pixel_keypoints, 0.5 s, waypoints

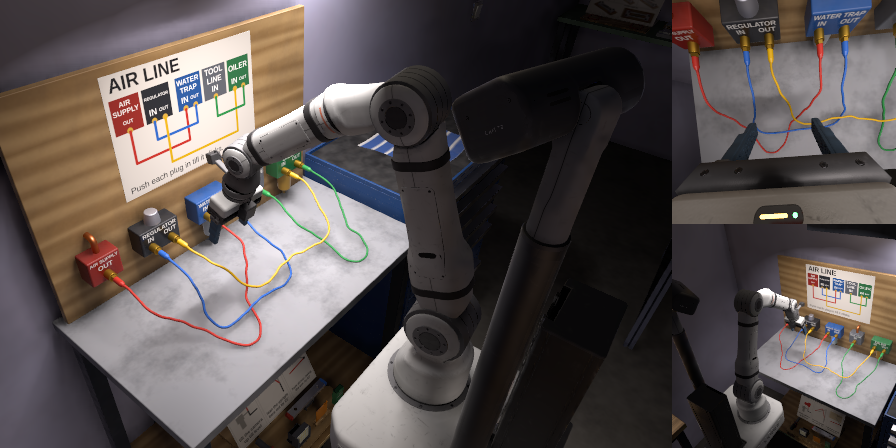R -237 10 1177, -29 62 73, 61 -46 64, 77. Base. Camera 975, 5 -79 -61

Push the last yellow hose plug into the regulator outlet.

done
